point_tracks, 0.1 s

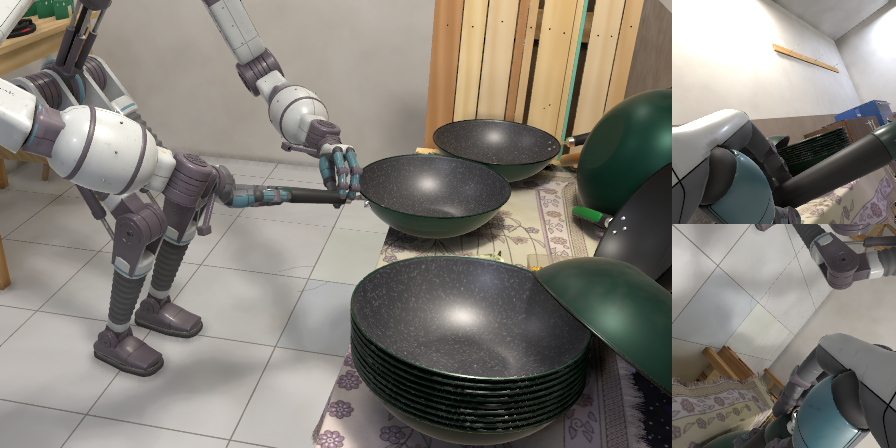R -130 -59 1580, 92 2 39, -39 0 92, 26, tips 21 28 154, 30 72 155, 6 76 155. L 11 -63 1635, 9 91 -42, -40 41 82, 23, tips 22 -37 153, 29 -80 155, 6 -81 154. Base. Camera 1347, 2 -89 -46
0: (221.7, 193.6, 1.533)
1: (279.0, 195.4, 1.559)
2: (272.4, 196.2, 1.601)
3: (0.021, 0.028, 0.154)
4: (0.030, 0.072, 0.155)
5: (0.006, 0.076, 0.155)
10: (335.0, 149.1, 1.685)
11: (335.9, 199.1, 1.653)
12: (343.6, 190.7, 1.618)
13: (0.022, -0.037, 0.153)
14: (0.029, -0.080, 0.155)
15: (0.006, -0.081, 0.154)
base: (0.000, 0.000, 0.000)

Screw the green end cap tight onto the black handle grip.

0: (222.0, 193.4, 1.533)
1: (278.1, 197.0, 1.567)
2: (273.9, 193.5, 1.594)
3: (0.022, 0.040, 0.152)
4: (0.030, 0.065, 0.153)
5: (0.006, 0.071, 0.153)
10: (334.8, 149.4, 1.685)
11: (337.1, 198.0, 1.647)
12: (342.2, 192.5, 1.624)
13: (0.025, -0.057, 0.147)
14: (0.029, -0.066, 0.150)
15: (0.006, -0.074, 0.151)
